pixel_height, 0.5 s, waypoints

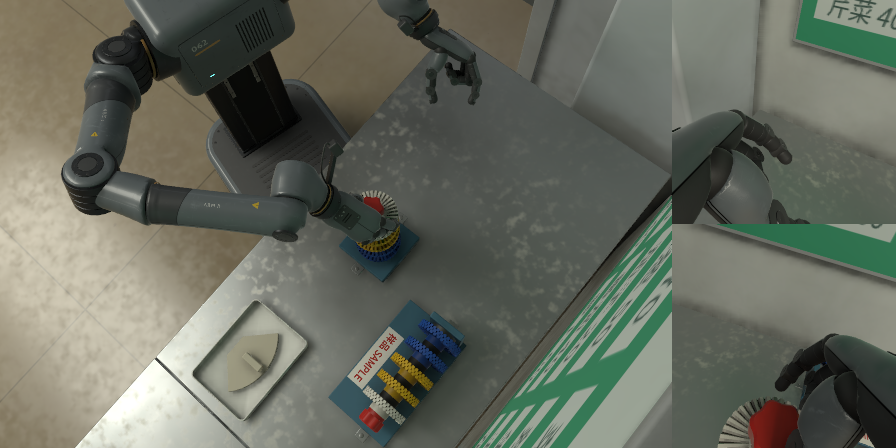R -76 1282 408, 23 92 30, 71 5 -70, 44, tips 9 1 122, 26 79 125, 6 44 75, -13 40 66. L 76 1260 640, -6 72 -69, -100 -9 -1, 37, tips 17 -10 123, 27 -83 125, 6 -44 75, -13 -40 67. Base. Camera 1534, -12 95 29, 99 12 0

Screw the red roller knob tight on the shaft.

R358205250499501499487t509514501i500501500m500500500r500500501 L453095273500500500499t500500500i500500500m500500500r500499499 B500500503
